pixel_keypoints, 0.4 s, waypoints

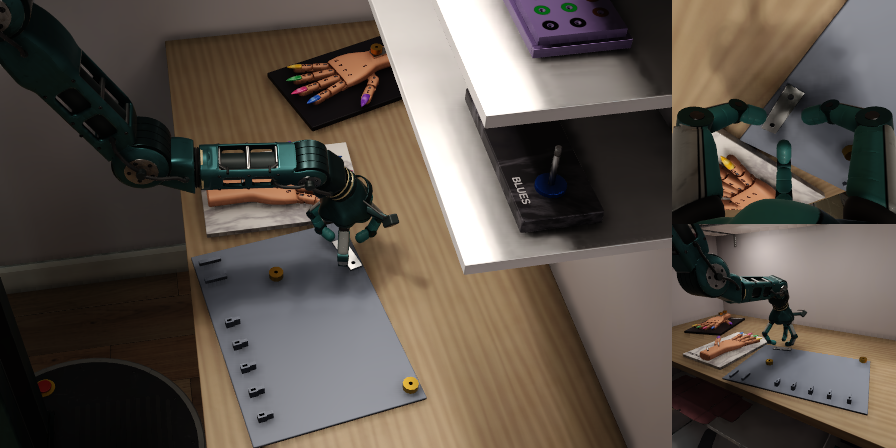R 16 41 1851, -1 69 72, -89 32 -32, 44, tips 0 -30 136, 26 15 137, -26 15 136. Base. Camera 1389, 0 -70 -72

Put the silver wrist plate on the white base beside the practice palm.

R508478511522540510494555511t500500500i500499500m500500500 B500500500
